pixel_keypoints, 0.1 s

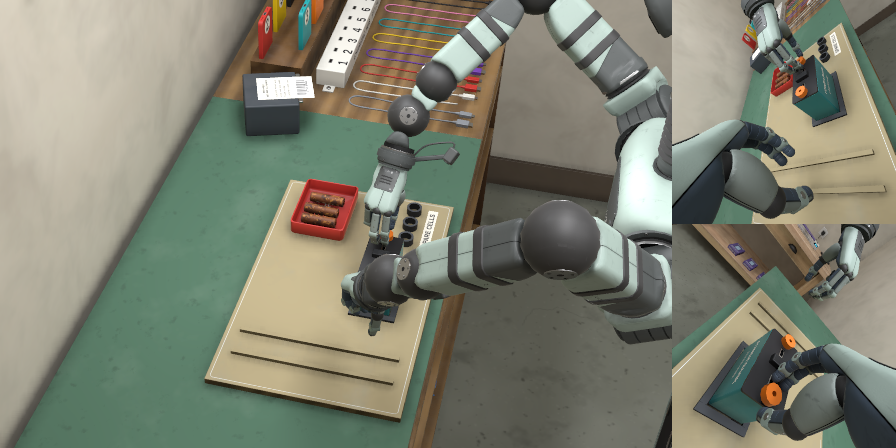R 85 13 1904, -3 75 66, -42 59 -69, 28, tips 12 19 104, 20 60 106, 6 60 106, -8 34 55. L 46 144 1706, -3 75 66, 36 63 -69, 34, tips 13 -16 104, 20 -63 105, 5 -63 105, -8 -34 55. Base. Camera 2236, 2 -75 -66

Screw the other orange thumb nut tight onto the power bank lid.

R553429500548495502550527498t500501500i500499500m500500500r500500500 L533555500535656501524623499t500500500i500500500m500500500r500500499 B500500500
